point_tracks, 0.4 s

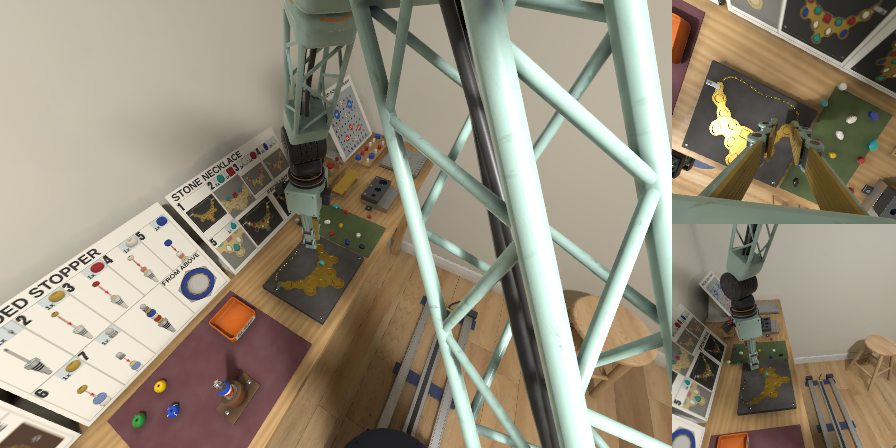R -74 45 833, -1 67 74, 22 -72 65, 26. Camera 730, 0 -66 -75
0: (309.2, 210.6, 0.744)
1: (309.6, 242.7, 0.818)
2: (313.7, 231.8, 0.848)

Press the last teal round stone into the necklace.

0: (301.4, 193.4, 0.799)
1: (300.6, 224.2, 0.876)
2: (307.9, 215.4, 0.903)
